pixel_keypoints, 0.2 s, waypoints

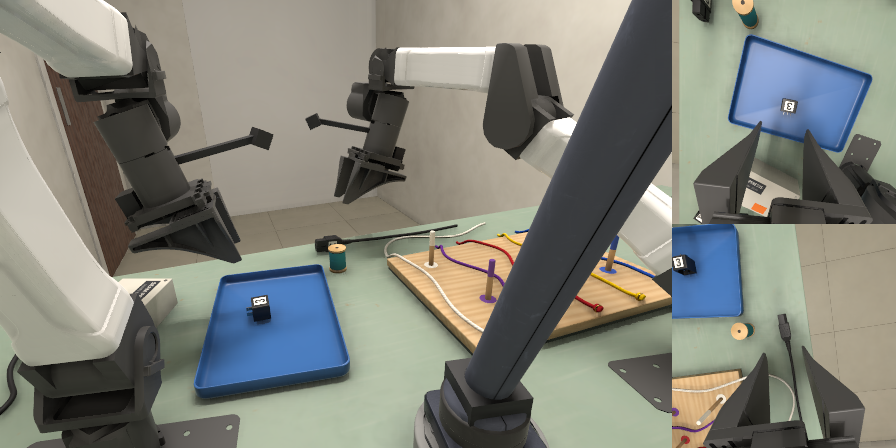R 13 -56 690, -27 93 24, -33 -33 89, 45. L -136 27 485, 29 85 43, 26 36 -89, 55. Camera 307, -5 -93 -36

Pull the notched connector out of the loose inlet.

done
